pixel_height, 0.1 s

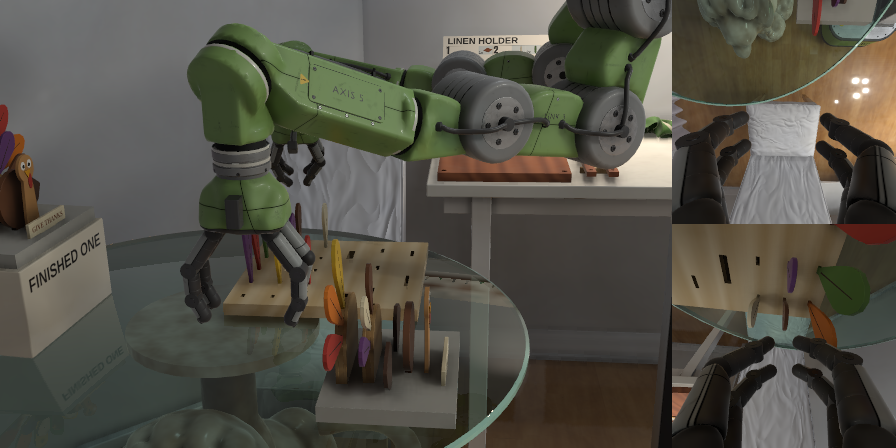R -92 478 1716, -1 93 37, -100 -1 0, 19, tips 18 -17 147, 18 18 147, -18 17 146, -18 -17 146. L -105 392 888, 0 100 0, 99 1 -15, 79, tips 18 48 147, 18 -47 147, -18 -47 147, -18 47 147. Base. Camera 651, -1 32 95, 100 3 0

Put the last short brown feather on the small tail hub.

R296182156499513500499t500500500i500500500m500500500r500500500 L250304259500500500501t500499500i500499500m500500500r500500500 B500500500
